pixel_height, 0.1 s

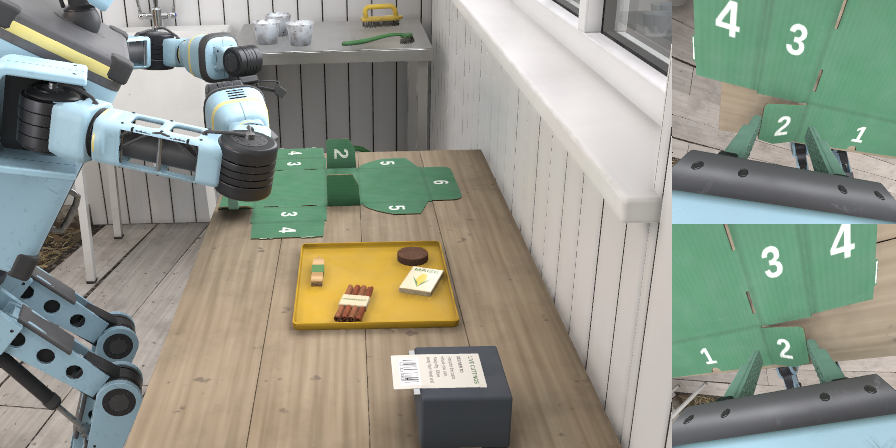R -226 622 1608, 0 99 11, 2 11 -99, 62. L -228 622 1914, 0 100 -10, 3 -10 -99, 62. Base. Camera 669, -1 40 92, 100 3 0

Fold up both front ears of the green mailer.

R234183066509499500498 L246143064490501500498 B500500500
